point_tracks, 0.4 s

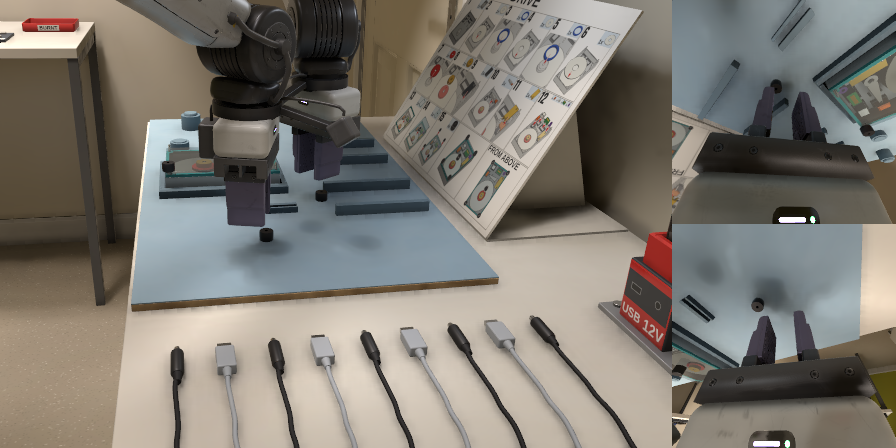R -92 -17 749, -4 92 40, -5 40 -92, 26. L -24 -76 906, -4 92 40, -71 -31 63, 25. Base. Camera 347, 3 -92 -40
0: (246.6, 95.1, 0.701)
1: (251.5, 198.9, 0.770)
2: (244.6, 215.0, 0.728)
10: (319.1, 70.2, 0.858)
11: (304.0, 159.3, 0.920)
12: (328.7, 168.3, 0.891)
base: (0.000, 0.000, 0.000)

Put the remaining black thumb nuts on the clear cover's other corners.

0: (246.5, 95.2, 0.701)
1: (251.6, 198.9, 0.770)
2: (244.5, 215.1, 0.728)
10: (323.0, 79.0, 0.852)
11: (305.7, 168.8, 0.912)
12: (335.1, 176.4, 0.889)
